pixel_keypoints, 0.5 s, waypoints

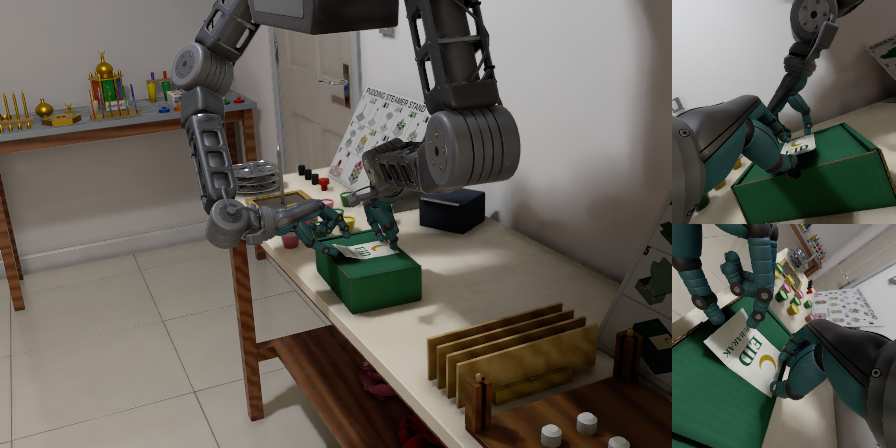R 104 30 1446, 31 84 43, -33 -33 88, 34, tips 17 22 124, 22 72 125, 4 71 125, -12 71 122. L 6 33 1414, 73 59 35, -58 80 -15, 14, tips 17 -25 125, 15 -66 125, 6 -43 74, -10 -40 66. Base. Camera 1427, -5 -94 -35

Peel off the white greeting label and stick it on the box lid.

R534449502556531505550522496t499511498i499493499m500497500r500500500 L436493526475561519484545516t499498500i500500500m500500500r500500499 B500500499
